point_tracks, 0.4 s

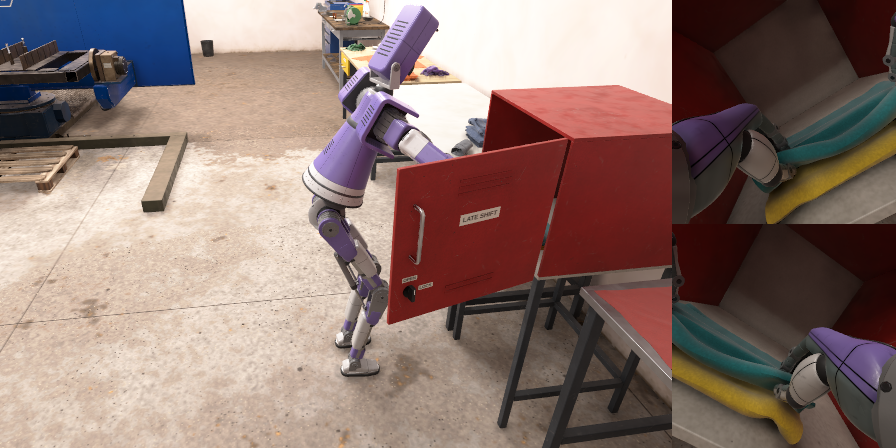R 721 34 1784, 52 66 54, 83 -53 -16, 7, tips 16 39 123, 21 62 126, 4 61 125, -13 59 121. L 692 -65 1955, 55 72 42, -83 53 17, 13, tips 15 -33 124, 21 -61 126, 4 -61 125, -12 -61 122. Base. Camera 1742, 0 -87 -50
0: (518.4, 210.5, 1.719)
1: (525.4, 234.0, 1.787)
2: (531.9, 230.2, 1.782)
3: (0.016, 0.039, 0.123)
4: (0.021, 0.062, 0.126)
5: (0.004, 0.061, 0.125)
6: (-0.013, 0.059, 0.121)
10: (492.5, 184.8, 1.905)
11: (501.1, 209.2, 1.957)
12: (508.3, 204.9, 1.952)
13: (0.015, -0.033, 0.124)
14: (0.021, -0.061, 0.126)
15: (0.004, -0.061, 0.125)
16: (-0.012, -0.061, 0.122)
base: (0.000, 0.000, 0.000)

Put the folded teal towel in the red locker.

0: (517.7, 209.6, 1.716)
1: (522.5, 234.5, 1.785)
2: (533.4, 228.1, 1.777)
3: (0.015, 0.026, 0.124)
4: (0.021, 0.067, 0.125)
5: (0.004, 0.067, 0.125)
6: (-0.013, 0.067, 0.121)
10: (491.8, 183.9, 1.902)
11: (499.0, 209.2, 1.956)
12: (508.9, 203.3, 1.948)
13: (0.015, -0.027, 0.124)
14: (0.021, -0.068, 0.125)
15: (0.004, -0.067, 0.125)
16: (-0.012, -0.068, 0.122)
